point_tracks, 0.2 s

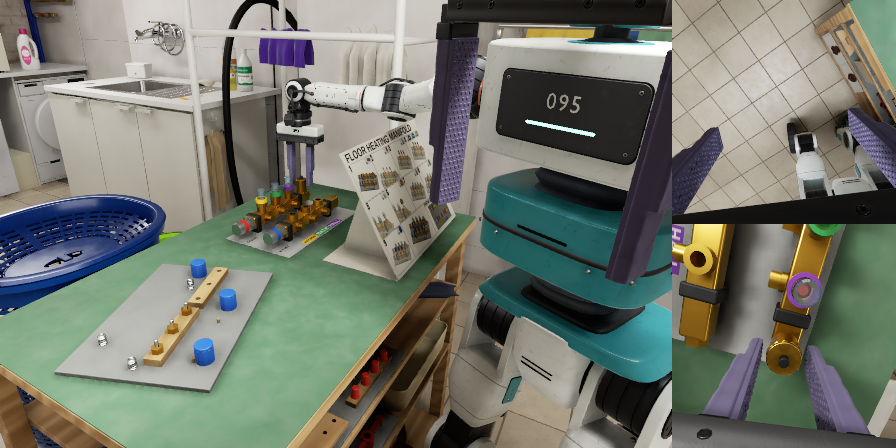R -103 -129 1385, -1 91 40, -92 -17 36, 43. L 124 -5 313, -1 91 40, -55 -34 76, 128. Base. Camera 1328, 1 -91 -41
0: (299.3, 139.2, 1.337)
1: (309.9, 180.7, 1.374)
2: (290.8, 177.9, 1.397)
10: (557.5, 18.7, 0.264)
11: (440.8, 184.1, 0.369)
12: (636.8, 260.0, 0.256)
base: (0.000, 0.000, 0.000)

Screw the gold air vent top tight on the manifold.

0: (299.3, 139.2, 1.337)
1: (311.0, 179.2, 1.387)
2: (289.5, 179.4, 1.384)
10: (557.6, 18.6, 0.264)
11: (440.8, 184.1, 0.369)
12: (636.9, 259.9, 0.256)
